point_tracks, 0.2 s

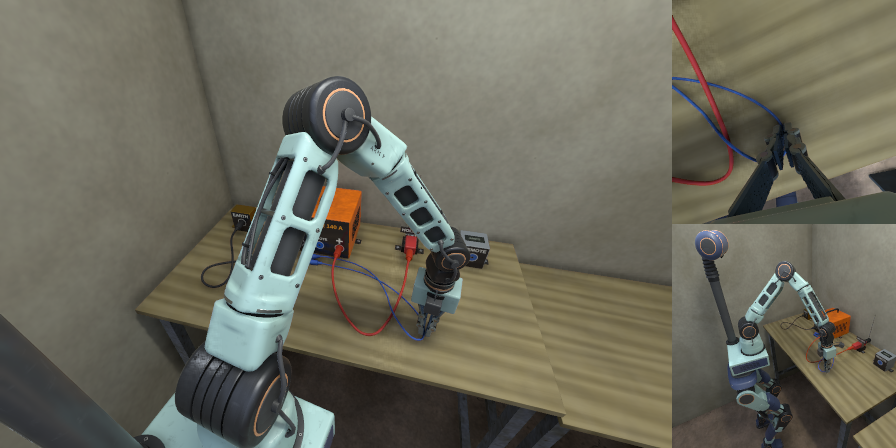R 227 262 772, 3 77 64, 92 22 -31, 3. Base. Camera 700, -1 -80 -60
0: (432.8, 297.8, 0.694)
1: (419.9, 325.1, 0.775)
2: (429.3, 328.2, 0.768)
base: (0.000, 0.000, 0.000)

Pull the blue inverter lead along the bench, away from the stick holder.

0: (455.0, 302.0, 0.684)
1: (440.5, 329.8, 0.764)
2: (448.9, 332.0, 0.759)
